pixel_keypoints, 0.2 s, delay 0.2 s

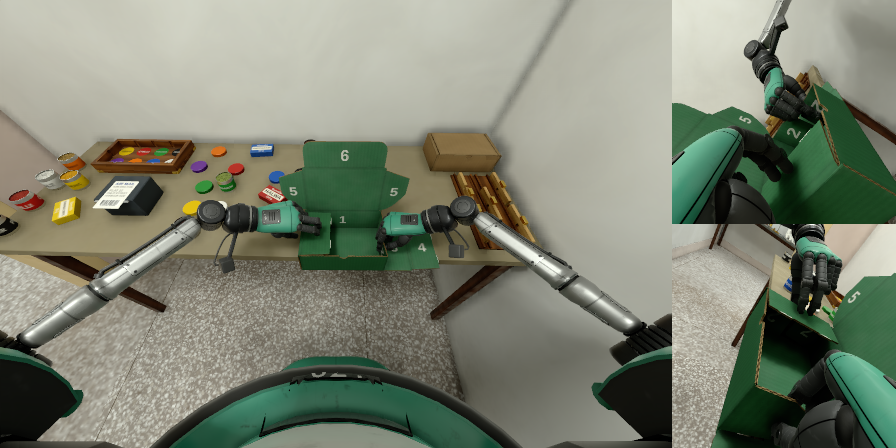R 126 66 614, -28 61 74, -94 -34 -8, 0, tips 13 41 122, 17 52 125, 7 45 62, -10 43 56, -22 42 51. L -82 23 589, 39 25 89, -91 24 33, 50, tips 15 -15 125, 24 -79 125, 6 -80 125, -10 -40 66, -21 -40 60. Base. Head 0 49. Camera 1346, 0 -60 -80

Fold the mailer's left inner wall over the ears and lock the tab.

R566498515549540511539536511t506524488i506470484m500500500r500500500l500499500 L459505527460520527488516547t500500500i500499500m500501500r500501500l500500500 B500500500 E499500
